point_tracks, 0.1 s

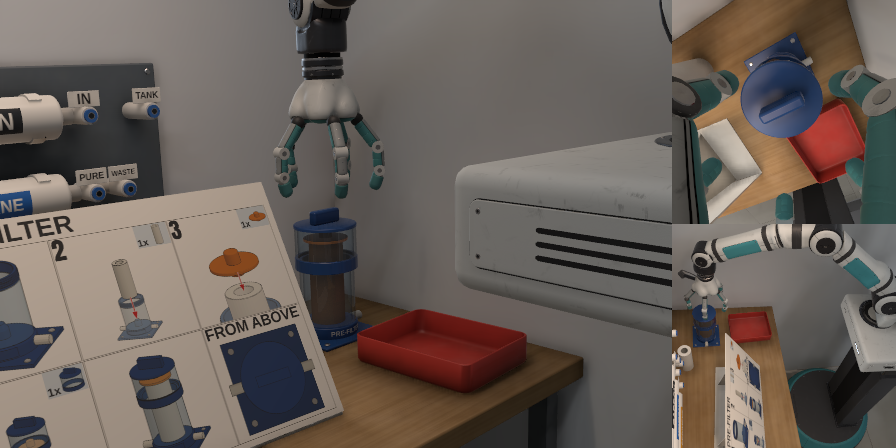R -12 -62 1132, 4 98 20, 78 9 -61, 122, tips 0 -69 147, 65 -21 147, 40 56 147, -40 56 147, -66 -21 147. Camera 403, -4 -98 -20
0: (323.0, 98.0, 1.108)
1: (290.6, 178.0, 1.175)
2: (365.7, 183.3, 1.088)
3: (0.000, -0.069, 0.147)
4: (0.065, -0.021, 0.147)
5: (0.040, 0.056, 0.147)
6: (-0.040, 0.056, 0.147)
7: (-0.066, -0.021, 0.147)

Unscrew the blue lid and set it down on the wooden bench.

0: (318.6, 98.8, 1.114)
1: (292.0, 177.4, 1.190)
2: (355.7, 184.7, 1.085)
3: (0.000, -0.069, 0.146)
4: (0.066, -0.021, 0.147)
5: (0.041, 0.057, 0.147)
6: (-0.041, 0.057, 0.147)
7: (-0.067, -0.021, 0.147)
